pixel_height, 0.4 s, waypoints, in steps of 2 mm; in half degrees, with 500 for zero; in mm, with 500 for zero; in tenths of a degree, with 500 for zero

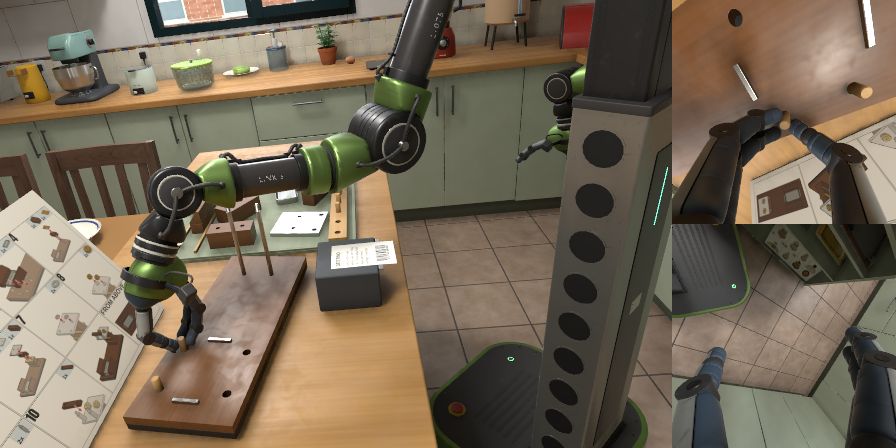R 492 530 1153, -25 91 34, -54 -42 73, 126, tips 0 -75 146, 12 74 147, -12 74 147. L -300 474 562, 2 100 3, -65 4 -76, 6, tips 0 13 145, 12 -11 147, -12 -10 146. Base. Camera 1386, -5 47 88, 99 11 0

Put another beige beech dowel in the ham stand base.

R543172428i500500500m500500500 L179338455499500501494t500495498i500505498m500502499 B500500500
